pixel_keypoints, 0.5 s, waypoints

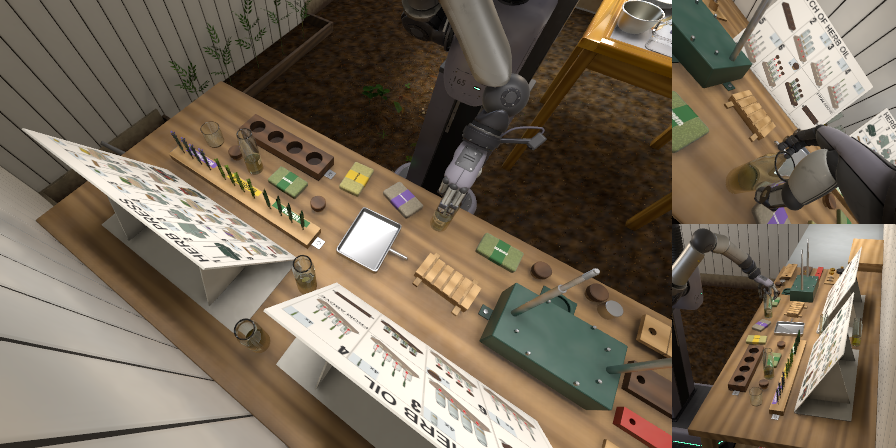R 235 -51 652, 0 49 87, -58 71 -40, 51, tips 13 7 105, 20 71 105, 5 72 105, -9 34 55. Base. Camera 652, 0 -49 -87

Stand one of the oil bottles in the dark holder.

R635409521620451514607481521t500508500i500492500m500492500r500500501 B500500500
